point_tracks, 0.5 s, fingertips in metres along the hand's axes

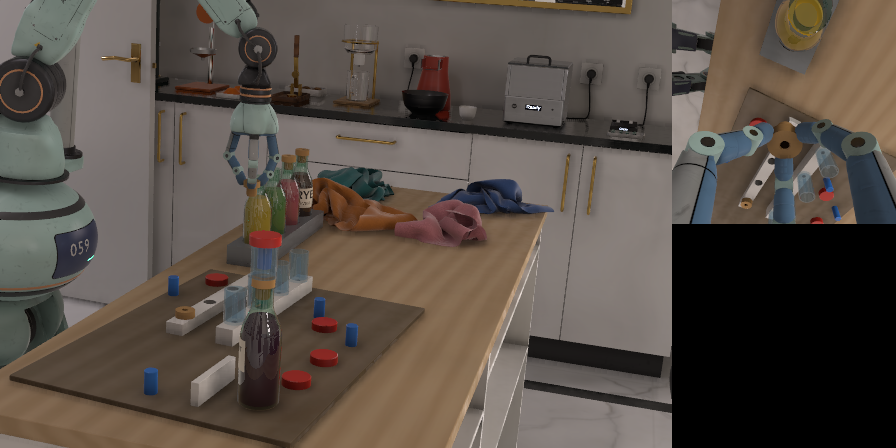R -162 -85 1939, -7 97 24, 91 16 -39, 24, tips 0 -19 146, 17 10 145, -18 10 146. Base. Camera 604, 6 -97 -25
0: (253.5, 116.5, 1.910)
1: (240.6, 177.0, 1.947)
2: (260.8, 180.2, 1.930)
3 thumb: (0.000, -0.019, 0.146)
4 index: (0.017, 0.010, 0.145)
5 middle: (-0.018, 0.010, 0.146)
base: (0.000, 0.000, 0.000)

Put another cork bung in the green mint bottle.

0: (268.6, 92.7, 2.010)
1: (259.2, 151.0, 2.046)
2: (272.1, 152.9, 2.034)
3 thumb: (0.000, -0.004, 0.138)
4 index: (-0.003, -0.001, 0.134)
5 middle: (0.002, -0.002, 0.134)
